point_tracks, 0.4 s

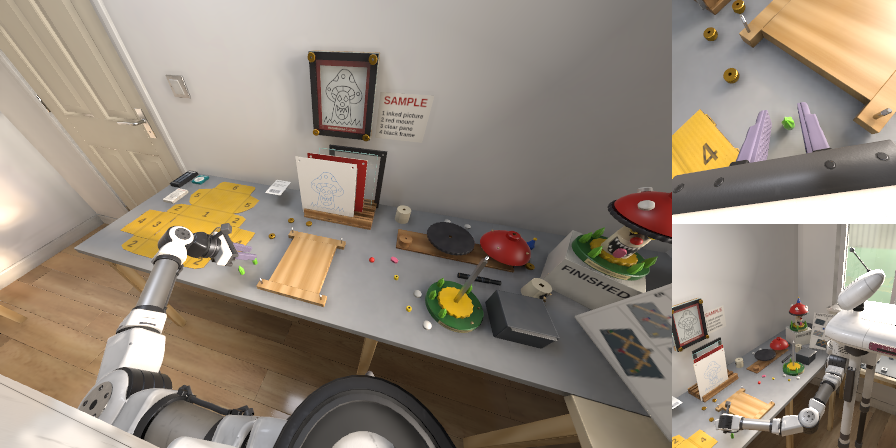R -296 100 770, 57 24 78, 59 55 -60, 32. Base. Head 16 43. Camera 1417, 0 -74 -68
0: (214.1, 246.4, 0.676)
1: (246.2, 247.3, 0.786)
2: (251.6, 256.8, 0.755)
base: (0.000, 0.000, 0.000)
head: (0.276, 0.745)

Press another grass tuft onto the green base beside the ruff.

0: (219.5, 252.9, 0.700)
1: (249.9, 252.9, 0.810)
2: (255.3, 262.3, 0.778)
